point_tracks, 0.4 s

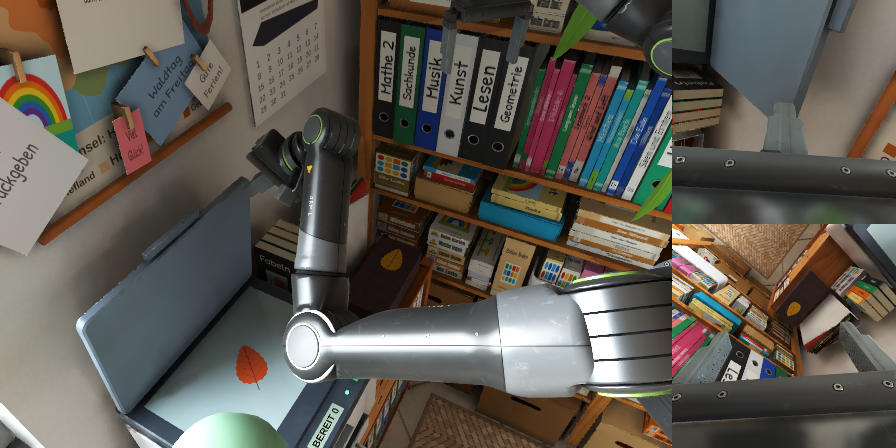R 237 -270 804, 2 74 67, -96 20 -20, 110. L -144 -61 840, -66 31 68, -68 -63 -38, 0. Camera 1105, -2 -74 -67
0: (493.6, -19.3, 0.723)
1: (514.0, 53.6, 0.816)
2: (442.9, 64.4, 0.791)
10: (293.3, 159.4, 0.758)
11: (247.0, 183.6, 0.836)
12: (255.7, 191.1, 0.844)

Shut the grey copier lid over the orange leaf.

0: (492.8, -19.3, 0.723)
1: (513.4, 53.6, 0.817)
2: (442.3, 64.4, 0.791)
10: (259.7, 148.6, 0.783)
11: (218.0, 172.2, 0.862)
12: (227.0, 179.1, 0.870)
